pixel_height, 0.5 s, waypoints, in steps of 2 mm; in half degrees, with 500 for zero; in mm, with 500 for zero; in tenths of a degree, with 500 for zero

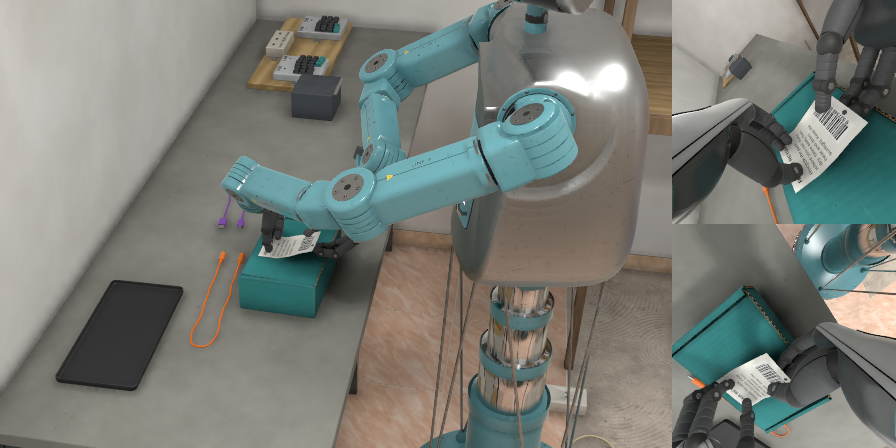R -37 1100 1642, -90 43 0, 42 90 -11, 16, tips 14 31 124, 21 65 124, 3 60 124. L -120 1116 1661, 0 100 0, -22 0 -98, 29, tips 15 -25 124, 21 -69 125, 4 -69 125. Base. Camera 2026, 0 54 84, 100 -1 0

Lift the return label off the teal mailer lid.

R313238462500500500504t500500500i500499501m502508502 L271241453500500500492t501495499i500503500m500502500 B500500500
